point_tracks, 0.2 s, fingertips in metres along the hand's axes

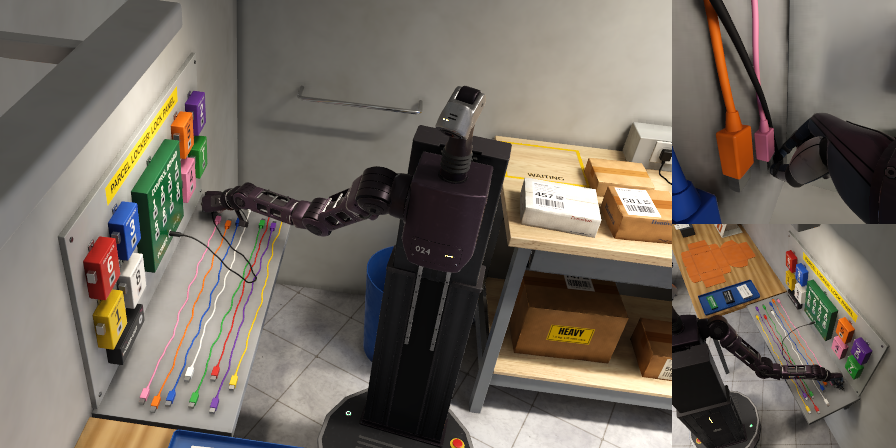R -391 -44 2187, -19 14 97, -98 2 -20, 2, tips 12 28 104, 13 49 105, 5 37 53, -8 34 48, -18 34 43. Base. Camera 2152, 8 -80 -59
0: (211.7, 202.7, 2.071)
1: (214.4, 208.9, 2.190)
2: (207.3, 209.0, 2.185)
3 thumb: (0.012, 0.028, 0.104)
4 index: (0.013, 0.049, 0.105)
5 middle: (0.005, 0.037, 0.053)
6 ring: (-0.008, 0.034, 0.048)
7 little: (-0.018, 0.034, 0.043)
base: (0.000, 0.000, 0.000)

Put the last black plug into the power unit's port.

0: (214.6, 199.1, 2.061)
1: (216.8, 205.5, 2.180)
2: (210.4, 205.6, 2.176)
3 thumb: (0.014, 0.039, 0.101)
4 index: (0.015, 0.038, 0.101)
5 middle: (0.005, 0.038, 0.053)
6 ring: (-0.009, 0.034, 0.048)
